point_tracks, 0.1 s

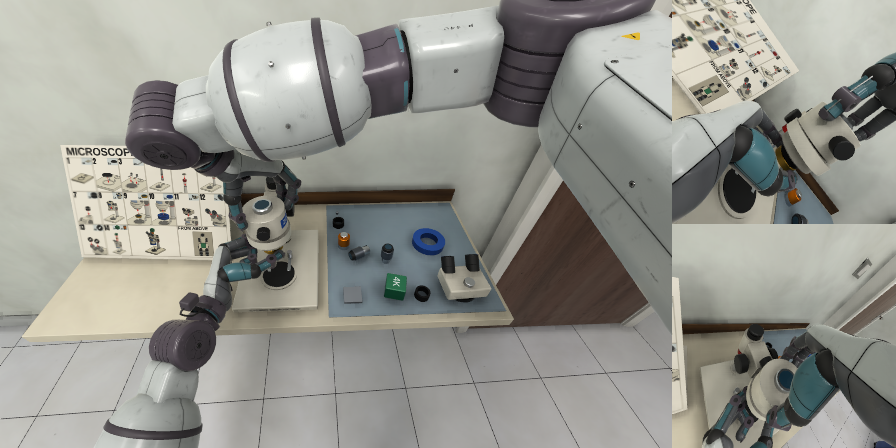R -146 -29 588, 0 72 69, 72 -48 50, 80, tips 21 5 153, 34 106 154, 8 105 154. L -152 53 662, 82 -35 45, 56 57 -60, 25, tips 22 -26 153, 22 -87 155, 9 -56 79. Base. Head -3 43. Camera 1354, 0 -73 -68
0: (252.0, 157.2, 0.505)
1: (242.3, 220.3, 0.563)
2: (283.5, 198.1, 0.613)
3: (0.021, 0.005, 0.153)
4: (0.034, 0.106, 0.154)
5: (0.008, 0.105, 0.154)
10: (216.7, 267.7, 0.609)
11: (273.4, 252.0, 0.649)
12: (265.1, 240.0, 0.676)
13: (0.022, -0.026, 0.153)
14: (0.022, -0.087, 0.155)
15: (0.009, -0.056, 0.079)
base: (0.000, 0.000, 0.000)
head: (-0.052, 0.747)

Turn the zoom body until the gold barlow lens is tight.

0: (252.1, 155.9, 0.506)
1: (245.6, 217.7, 0.566)
2: (280.7, 198.8, 0.610)
3: (0.022, 0.011, 0.153)
4: (0.034, 0.103, 0.154)
5: (0.008, 0.102, 0.153)
10: (217.0, 267.8, 0.608)
11: (272.3, 250.1, 0.653)
12: (266.7, 242.0, 0.671)
13: (0.023, -0.044, 0.150)
14: (0.025, -0.068, 0.151)
15: (0.009, -0.055, 0.080)
